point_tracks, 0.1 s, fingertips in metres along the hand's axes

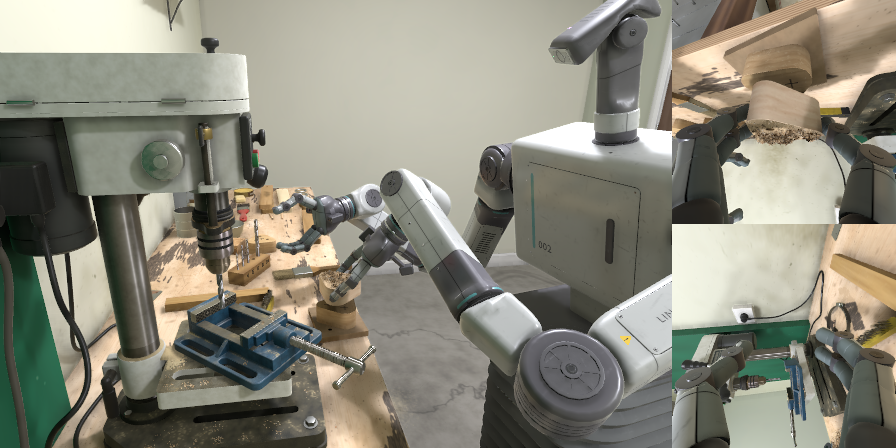R -118 10 941, -83 28 -49, 9 92 37, 70, tips 0 -44 146, 12 43 146, -12 43 147. L 10 121 863, -64 68 36, -20 31 -93, 70, tips 0 47 145, 12 -40 146, -12 -40 147. Camera 1338, -1 -95 -32
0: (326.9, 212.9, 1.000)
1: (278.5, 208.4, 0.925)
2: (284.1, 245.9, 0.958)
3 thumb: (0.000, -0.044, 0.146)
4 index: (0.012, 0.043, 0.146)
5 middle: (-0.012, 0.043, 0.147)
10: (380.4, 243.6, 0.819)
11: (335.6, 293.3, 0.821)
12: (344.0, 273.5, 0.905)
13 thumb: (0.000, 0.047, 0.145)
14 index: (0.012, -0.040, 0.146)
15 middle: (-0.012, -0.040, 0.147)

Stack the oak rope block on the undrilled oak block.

0: (326.9, 212.9, 1.000)
1: (278.5, 208.4, 0.924)
2: (284.1, 245.9, 0.958)
4 index: (0.012, 0.043, 0.147)
10: (381.1, 247.2, 0.823)
11: (337.3, 294.8, 0.833)
12: (344.2, 277.9, 0.902)
13 thumb: (0.000, 0.031, 0.144)
14 index: (0.012, -0.026, 0.145)
15 middle: (-0.012, -0.026, 0.145)
